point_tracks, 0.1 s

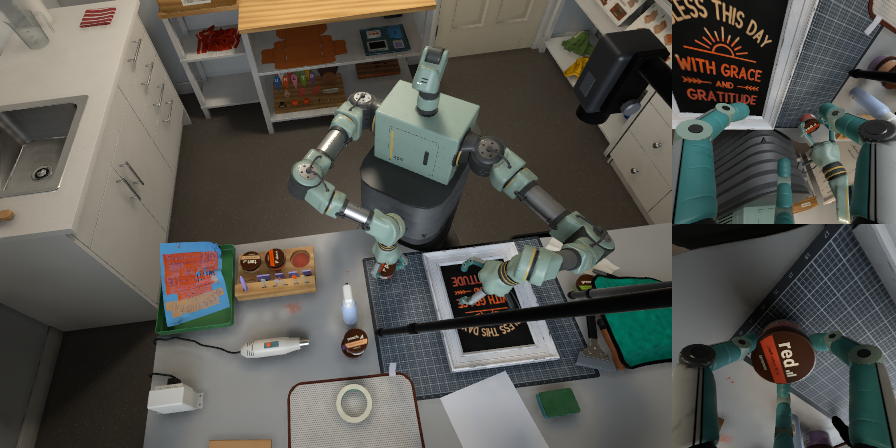R 168 140 1359, 6 53 84, 34 78 -52, 63, tips 0 -40 145, 34 20 145, -35 20 145. L 382 174 1117, -26 34 90, -62 65 -43, 89, tips 0 52 147, 46 -26 147, -45 -26 147. Base. Camera 1280, -7 -53 -84
0: (386.0, 247.1, 1.257)
1: (379.6, 254.1, 1.380)
2: (389.6, 274.6, 1.337)
3: (0.000, -0.040, 0.145)
4: (0.034, 0.020, 0.145)
5: (-0.035, 0.020, 0.145)
10: (499.3, 275.8, 1.009)
11: (462.6, 299.7, 1.094)
12: (481.3, 271.6, 1.141)
13: (0.000, 0.052, 0.147)
14: (0.046, -0.026, 0.147)
15: (-0.045, -0.026, 0.147)
base: (0.000, 0.000, 0.000)

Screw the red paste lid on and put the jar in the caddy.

0: (385.8, 249.0, 1.267)
1: (382.1, 257.0, 1.387)
2: (386.5, 274.9, 1.350)
3: (0.000, -0.007, 0.133)
4: (-0.006, -0.003, 0.124)
5: (0.005, -0.003, 0.124)
10: (499.2, 275.9, 1.009)
11: (462.5, 299.9, 1.094)
12: (481.3, 271.6, 1.141)
13: (0.000, 0.053, 0.147)
15: (-0.046, -0.026, 0.147)
